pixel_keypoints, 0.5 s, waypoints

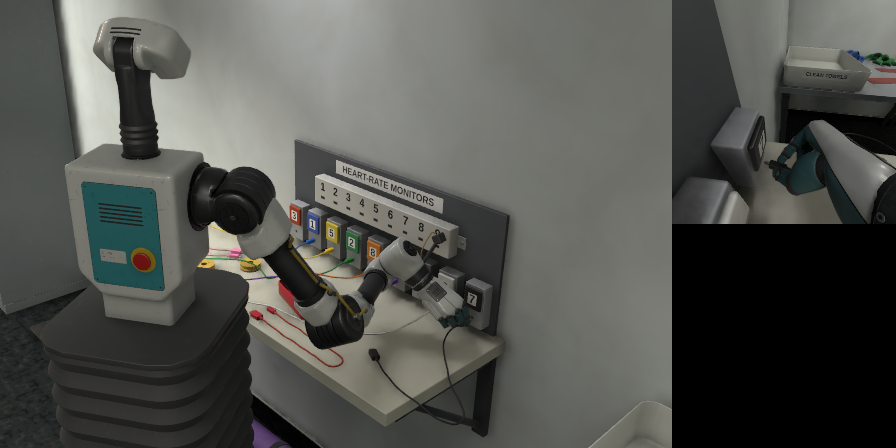R 303 232 1741, 46 66 60, 51 36 -78, 0, tips 16 36 124, 16 56 125, 6 45 63, -10 43 56, -22 42 51. Base. Camera 1829, 1 -91 -41

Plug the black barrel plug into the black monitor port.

R608594505624638504629643504t505530486i507469483m500500500r500500500l501499501
